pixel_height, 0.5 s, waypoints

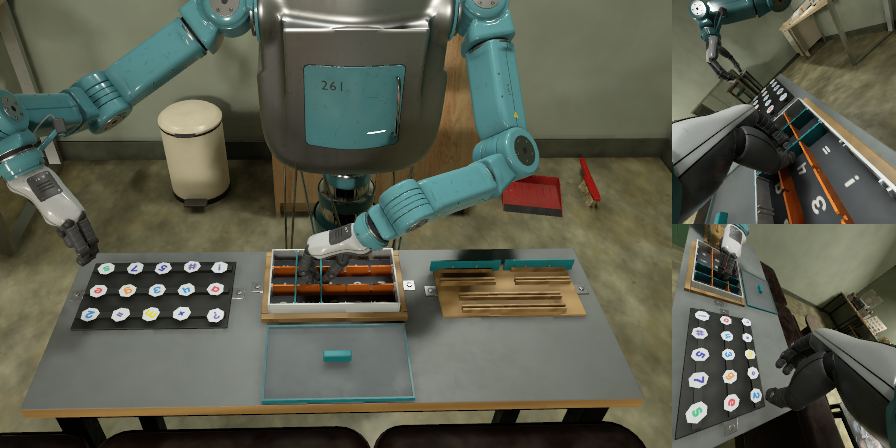R -398 646 677, 0 100 0, 73 0 -69, 33, tips 15 23 125, 24 70 125, 7 70 125. L -13 763 727, -14 99 2, 99 14 2, 0, tips 16 -43 123, 21 -56 124, 5 -56 126. Base. Camera 784, 1 66 75, 100 -1 0

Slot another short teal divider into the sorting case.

R077247138500500500499t500500500i500499500m500500500 L322278021500500500514t497510501i500494500m500496500 B500500500
